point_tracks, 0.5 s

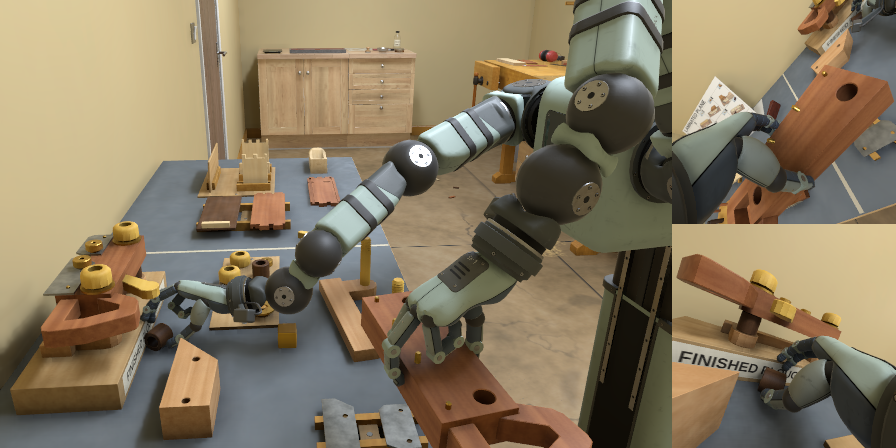R -261 157 867, -69 72 3, -70 -68 22, 39, tips 12 14 104, 21 69 106, 6 64 105, -8 34 56. L 96 134 555, -1 93 36, 96 -9 26, 66, tips 13 -1 104, 20 -80 105, 5 -80 105, -9 -36 47. Base. Camera 1357, 0 -93 -37
0: (216.0, 270.4, 0.864)
1: (173.8, 342.1, 0.860)
2: (148.8, 313.7, 0.874)
3: (0.012, 0.014, 0.104)
4: (0.021, 0.069, 0.106)
5: (0.006, 0.064, 0.105)
6: (-0.008, 0.034, 0.056)
10: (445.0, 247.7, 0.512)
11: (475.0, 355.1, 0.567)
12: (393.6, 369.1, 0.544)
13: (0.013, -0.001, 0.104)
14: (0.020, -0.080, 0.105)
15: (0.005, -0.080, 0.105)
16: (-0.009, -0.036, 0.047)
base: (0.000, 0.000, 0.000)

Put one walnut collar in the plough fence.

0: (215.3, 273.1, 0.867)
1: (169.9, 340.6, 0.865)
2: (152.8, 321.7, 0.874)
3: (0.013, 0.024, 0.103)
4: (0.020, 0.066, 0.105)
5: (0.006, 0.058, 0.104)
6: (-0.008, 0.034, 0.054)
10: (443.2, 247.6, 0.511)
11: (466.8, 356.2, 0.564)
12: (399.4, 367.9, 0.545)
13: (0.015, -0.041, 0.097)
14: (0.020, -0.060, 0.105)
15: (0.005, -0.060, 0.102)
